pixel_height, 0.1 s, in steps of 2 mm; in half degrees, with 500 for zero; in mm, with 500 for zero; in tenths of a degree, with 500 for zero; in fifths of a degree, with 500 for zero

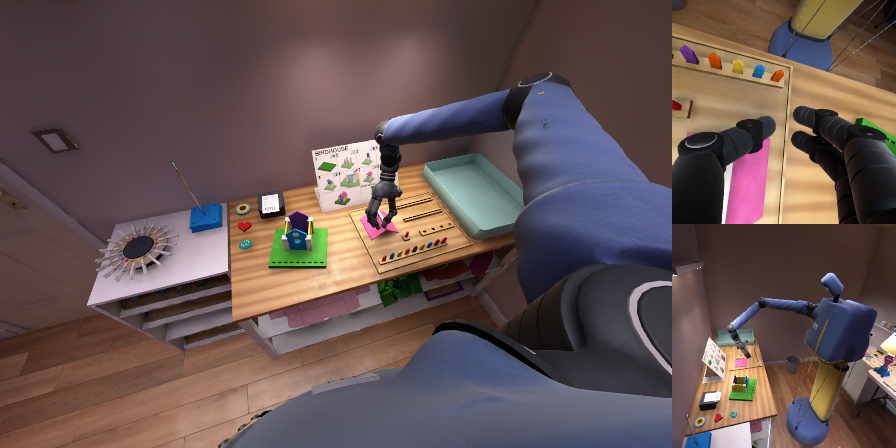R 180 774 644, -10 83 -55, -89 -32 -32, 17, tips 0 -21 176, 15 19 178, -15 19 178. Base. Head -22 50. Camera 912, 0 77 64, 100 0 0

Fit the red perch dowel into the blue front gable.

R393223062489523502501t500499500i500500500m500499500 B500500500
